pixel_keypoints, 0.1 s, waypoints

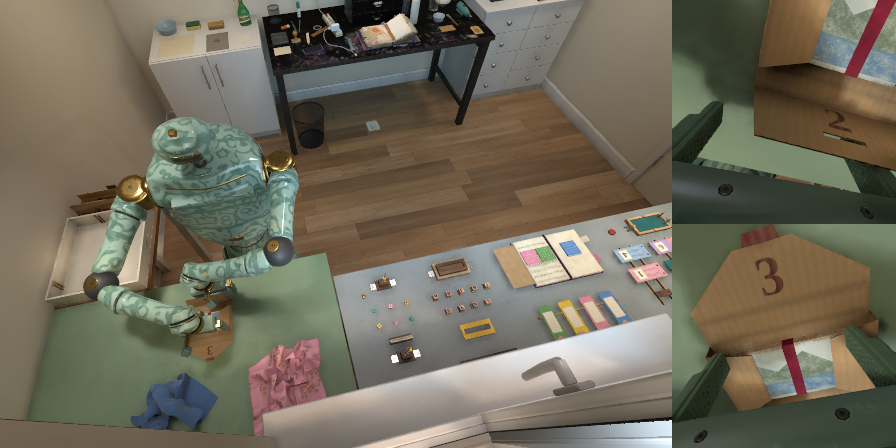R -449 376 1177, 3 45 89, -98 17 -6, 110. L -436 259 1244, 5 47 88, -97 24 -7, 110. Base. Camera 1203, -4 -55 -84

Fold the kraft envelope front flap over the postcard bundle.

R360648503393651504353663503 L372594514367615512402602512 B500500500
